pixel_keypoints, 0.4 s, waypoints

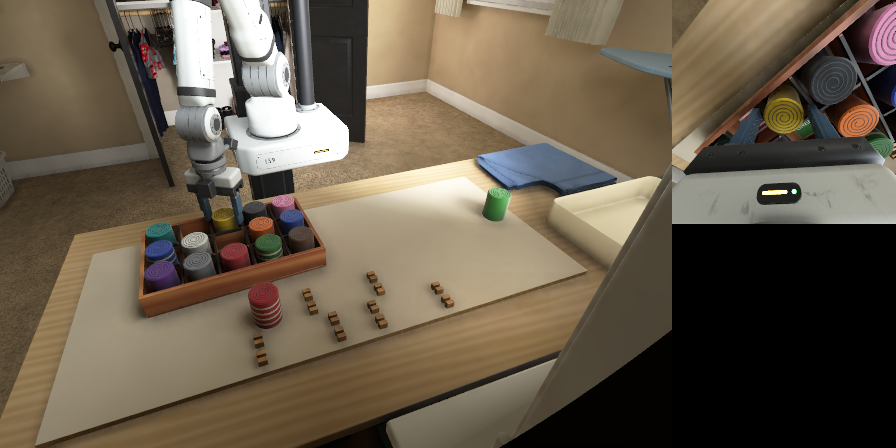R -261 -18 838, 3 80 59, 97 11 -20, 68. Base. Camera 559, -2 -80 -59

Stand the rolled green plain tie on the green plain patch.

R375400476370468479405474478 B500500501
